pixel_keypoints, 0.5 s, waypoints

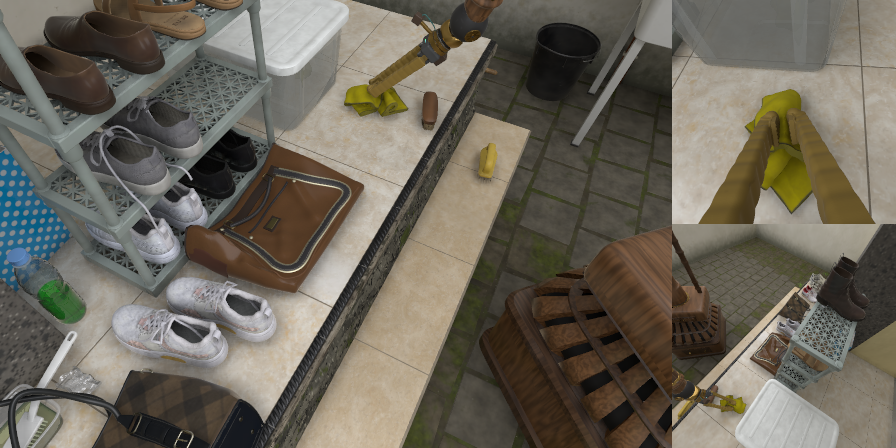R 121 -411 1392, -68 31 67, 22 -78 59, 10. Camera 930, 1 -60 -80

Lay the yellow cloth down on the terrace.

R572257493538303481544276507
